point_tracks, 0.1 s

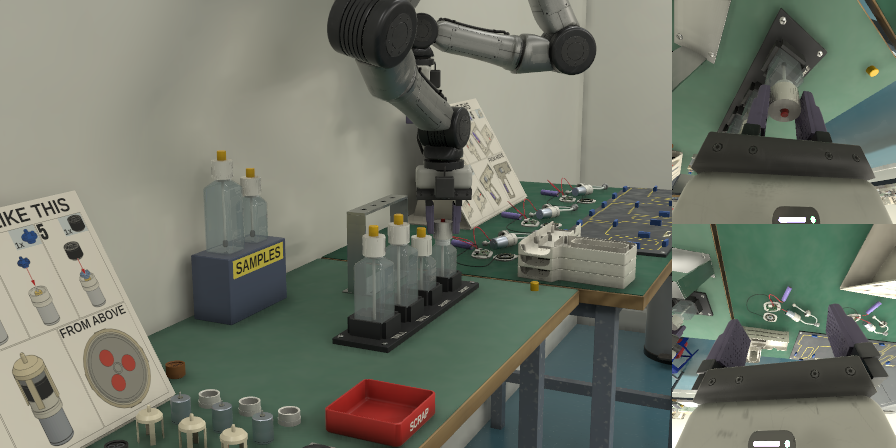R 170 -227 1945, 2 98 21, 15 -21 96, 94. L 188 2 1639, 1 98 21, 100 0 -7, 33. Base. Camera 479, -2 -98 -21
0: (416.3, 55.9, 1.920)
1: (414.3, 117.1, 1.890)
2: (418.0, 111.5, 2.000)
10: (442.9, 156.7, 1.613)
11: (457.2, 224.3, 1.637)
12: (426.9, 224.3, 1.640)
base: (0.000, 0.000, 0.000)

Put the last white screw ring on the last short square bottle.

0: (416.6, 55.9, 1.920)
1: (414.7, 117.0, 1.891)
2: (418.4, 111.5, 2.001)
10: (443.5, 158.2, 1.614)
11: (453.9, 226.9, 1.629)
12: (432.4, 224.5, 1.651)
